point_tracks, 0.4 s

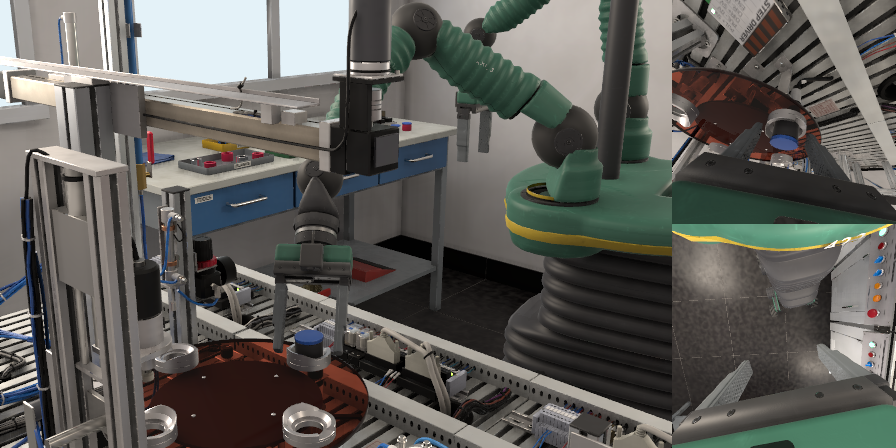R 315 -166 1766, 0 96 29, -54 25 -80, 110. L -39 170 1087, -6 92 -39, 100 3 -8, 73. Base. Camera 569, 0 -96 -29
0: (475.3, 98.3, 1.731)
1: (483.5, 146.1, 1.818)
2: (460.8, 155.7, 1.714)
10: (313.0, 263.4, 1.134)
11: (340.2, 344.5, 1.083)
12: (274.6, 342.0, 1.090)
base: (0.000, 0.000, 0.000)

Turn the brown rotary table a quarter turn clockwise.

0: (475.4, 98.3, 1.731)
1: (483.4, 146.1, 1.818)
2: (460.8, 155.7, 1.714)
10: (329.7, 271.9, 1.122)
11: (351.6, 355.7, 1.068)
12: (286.4, 349.7, 1.085)
